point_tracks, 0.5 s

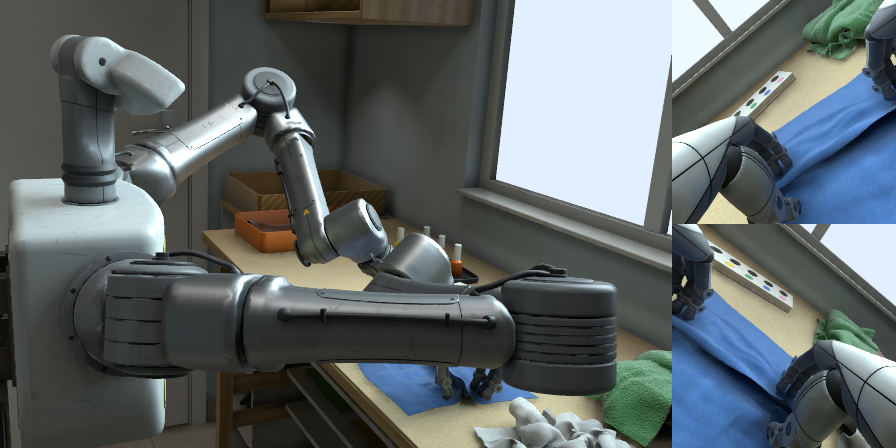R 192 247 1086, -5 97 25, 92 -5 39, 38, tips 14 24 134, 25 78 135, 6 78 135, -11 76 131. L 127 200 1251, -5 97 25, -92 6 -39, 36, tips 14 -25 134, 25 -79 136, 7 -76 135, -11 -76 131. Base. Camera 517, 5 -97 -25
0: (469.3, 311.8, 1.056)
1: (445.3, 388.9, 1.075)
2: (477.8, 383.4, 1.097)
3: (0.014, 0.024, 0.134)
4: (0.025, 0.078, 0.135)
5: (0.006, 0.078, 0.135)
6: (-0.011, 0.076, 0.131)
10: (413.0, 272.4, 1.221)
11: (393.5, 339.6, 1.240)
12: (421.8, 335.8, 1.262)
13: (0.014, -0.025, 0.134)
14: (0.025, -0.079, 0.136)
15: (0.007, -0.076, 0.135)
16: (-0.011, -0.076, 0.131)
base: (0.000, 0.000, 0.000)

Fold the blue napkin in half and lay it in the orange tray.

0: (465.5, 312.6, 1.055)
1: (444.4, 389.2, 1.075)
2: (471.0, 384.9, 1.093)
3: (0.015, 0.028, 0.134)
4: (0.025, 0.072, 0.135)
5: (0.006, 0.071, 0.135)
6: (-0.011, 0.067, 0.131)
10: (409.4, 274.3, 1.219)
11: (392.7, 341.1, 1.241)
12: (414.7, 338.3, 1.258)
13: (0.016, -0.033, 0.134)
14: (0.025, -0.076, 0.135)
15: (0.007, -0.067, 0.135)
16: (-0.011, -0.066, 0.131)
